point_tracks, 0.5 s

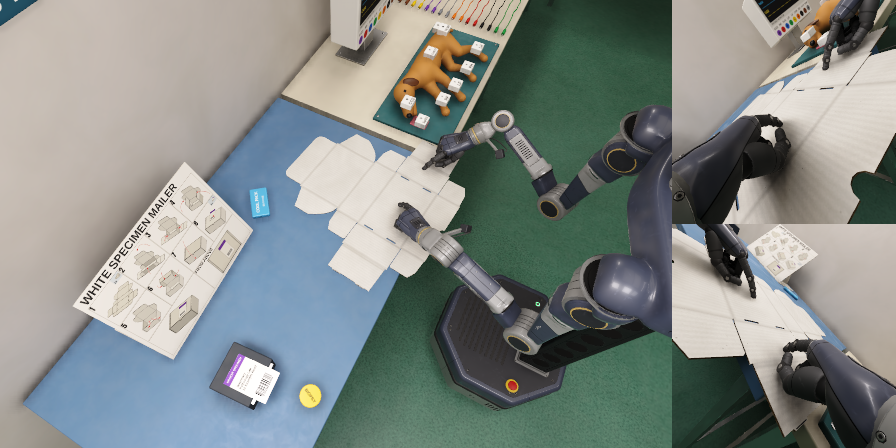R 354 -199 1402, -29 51 81, -94 1 -34, 0, tips 33 78 94, 29 112 121, 5 40 64, -10 38 58, -22 37 55. L 222 6 1295, -14 21 97, 43 89 -13, 0, tips 32 -78 94, 27 -116 118, 6 -40 64, -10 -38 59, -22 -38 55. Base. Camera 1923, 0 -48 -88
0: (457.9, 140.6, 1.305)
1: (441.7, 164.4, 1.406)
2: (436.7, 164.1, 1.399)
3: (0.033, 0.078, 0.094)
4: (0.029, 0.112, 0.121)
5: (0.005, 0.040, 0.064)
6: (-0.010, 0.038, 0.058)
7: (-0.022, 0.037, 0.055)
10: (418.7, 216.2, 1.179)
11: (407.2, 227.7, 1.294)
12: (404.3, 222.0, 1.297)
13: (0.032, -0.078, 0.094)
14: (0.027, -0.116, 0.118)
15: (0.006, -0.040, 0.064)
16: (-0.010, -0.038, 0.059)
17: (-0.022, -0.038, 0.055)
base: (0.000, 0.000, 0.000)

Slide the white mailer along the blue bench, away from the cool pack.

0: (472.5, 146.3, 1.297)
1: (455.9, 170.0, 1.398)
2: (450.9, 170.1, 1.391)
3: (0.033, 0.078, 0.095)
4: (0.029, 0.103, 0.124)
6: (-0.010, 0.038, 0.059)
10: (440.1, 224.9, 1.171)
11: (427.0, 236.7, 1.285)
12: (423.7, 231.0, 1.288)
13: (0.033, -0.078, 0.095)
14: (0.029, -0.100, 0.125)
